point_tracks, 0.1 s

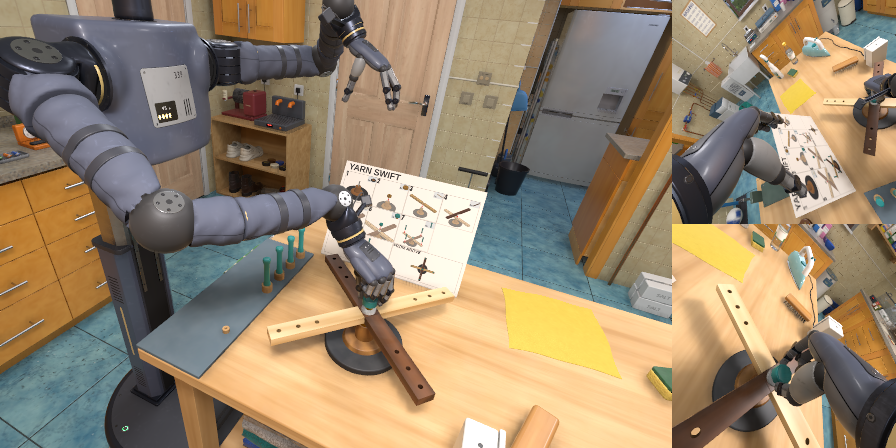R 77 156 774, -8 87 49, 82 34 -46, 14, tips 9 27 124, 16 67 125, 7 45 63, -10 43 56, -22 42 51. L 78 -297 875, -9 86 49, -91 -27 30, 96, tips 15 12 123, 21 -106 124, 4 -106 125, -13 -107 122, -28 -104 102. Base. Camera 648, 8 -86 -50
0: (378.3, 249.4, 0.715)
1: (363.9, 292.5, 0.782)
2: (377.7, 299.2, 0.766)
3: (0.009, 0.027, 0.124)
4: (0.016, 0.067, 0.125)
5: (0.007, 0.045, 0.063)
6: (-0.010, 0.043, 0.056)
7: (-0.022, 0.042, 0.051)
10: (374.1, 45.4, 0.816)
11: (345.1, 96.5, 0.893)
12: (390.2, 104.2, 0.857)
13: (0.015, 0.012, 0.123)
14: (0.021, -0.106, 0.124)
15: (0.004, -0.106, 0.125)
16: (-0.013, -0.107, 0.122)
17: (-0.028, -0.104, 0.102)
base: (0.000, 0.000, 0.000)

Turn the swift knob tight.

0: (378.1, 249.7, 0.714)
1: (363.2, 292.5, 0.782)
2: (377.9, 299.9, 0.765)
3: (0.009, 0.024, 0.124)
4: (0.017, 0.069, 0.125)
6: (-0.011, 0.043, 0.056)
7: (-0.021, 0.042, 0.051)
10: (373.9, 45.3, 0.815)
11: (344.9, 96.5, 0.892)
12: (390.1, 104.2, 0.857)
